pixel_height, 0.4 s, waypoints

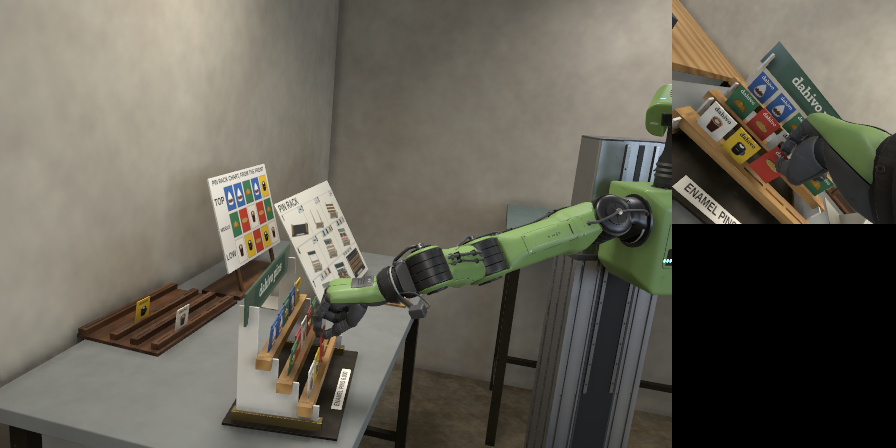R 15 443 996, -34 91 25, -93 -35 3, 0, tips 21 49 120, 21 61 125, 5 35 76, -9 33 67. Base. Camera 552, 2 23 97, 100 -7 0

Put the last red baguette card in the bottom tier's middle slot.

R327336101500500499500t501505497i500493498m500499501r500499499 B500500500
